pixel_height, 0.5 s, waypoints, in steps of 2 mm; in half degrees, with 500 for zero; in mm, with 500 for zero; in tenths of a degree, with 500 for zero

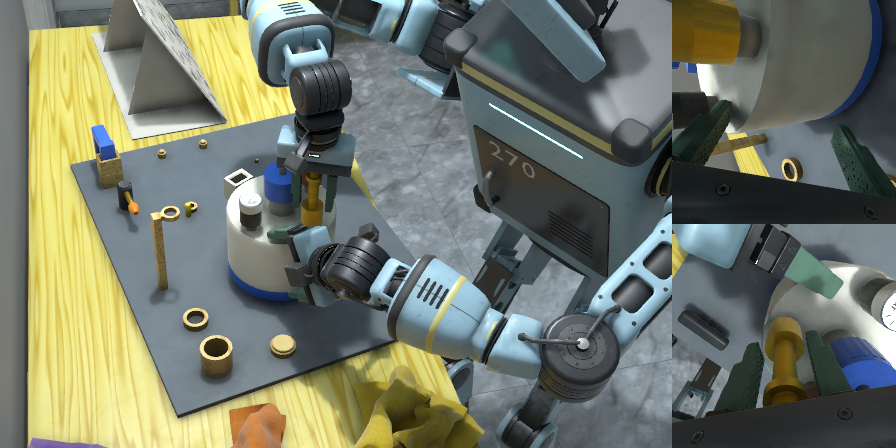R 17 890 1047, -1 100 0, -99 -1 13, 39. L -21 978 994, -50 59 63, 36 80 -47, 91. Base. Camera 1911, 4 67 74, 100 -6 0

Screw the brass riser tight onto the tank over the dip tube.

R312200510501373499500 L285266462497500498499 B500500500
